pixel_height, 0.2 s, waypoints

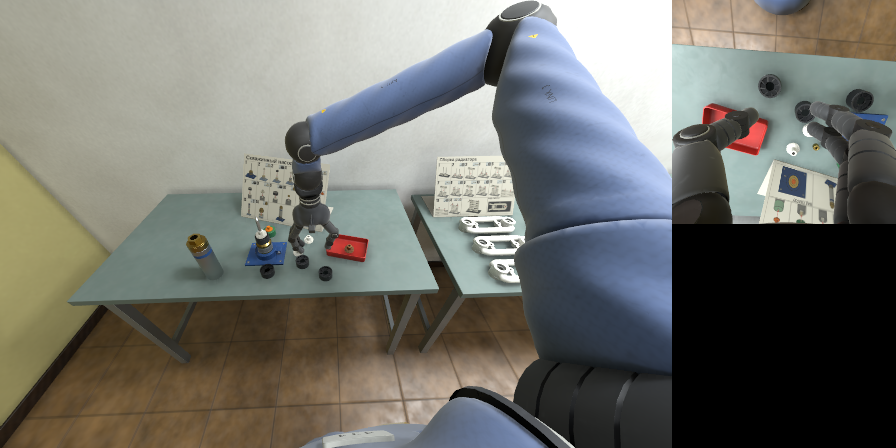R -74 554 523, 0 100 1, -100 0 -5, 67, tips 0 -46 177, 15 44 178, -15 44 178. Base. Head -16 41. Camera 707, 0 66 75, 100 0 0

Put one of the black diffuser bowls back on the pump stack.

R322255110500500500501t500500500i500500500m500500500 B500500500 E501500
